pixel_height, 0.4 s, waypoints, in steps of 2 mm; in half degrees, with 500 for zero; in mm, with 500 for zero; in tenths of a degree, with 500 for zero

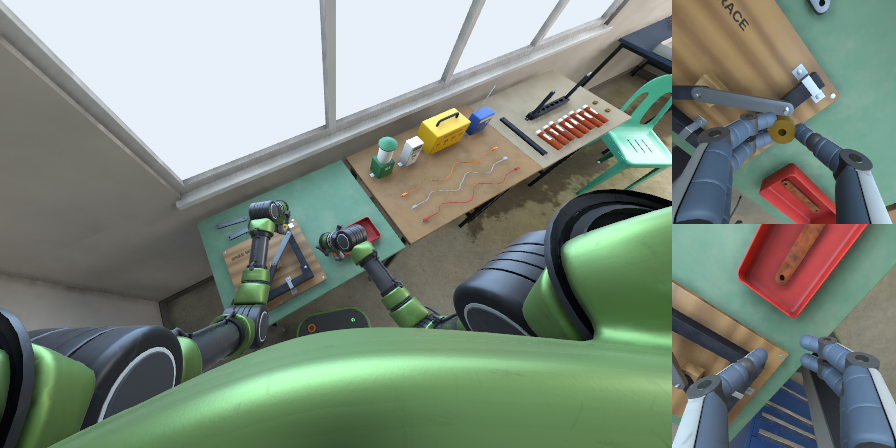R -18 870 290, 0 100 0, 94 0 -34, 35, tips 0 -27 145, 12 25 146, -12 25 146. L -221 873 415, -2 100 -5, 28 5 96, 18, tips 0 18 144, 12 -16 145, -12 -18 145. Base. Camera 1827, 0 90 44, 100 0 0

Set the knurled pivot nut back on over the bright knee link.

R342255480500500500499t500500500i500499500m500499500 L284225477500500500486t500477490i500518492m500518493 B500500500
